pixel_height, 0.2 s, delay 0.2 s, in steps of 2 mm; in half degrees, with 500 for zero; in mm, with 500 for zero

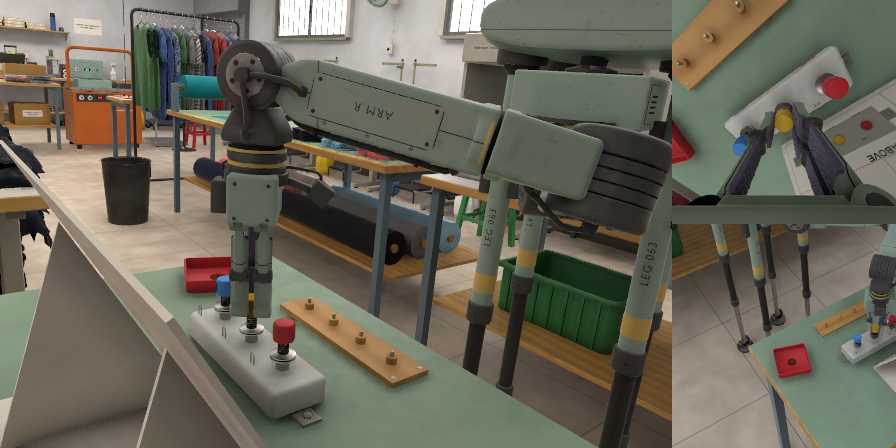R -79 252 580, 0 100 0, 2 0 -100, 21. Camera 1143, 2 27 96, 100 -7 0

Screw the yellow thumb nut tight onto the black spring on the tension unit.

R252295446501500500515
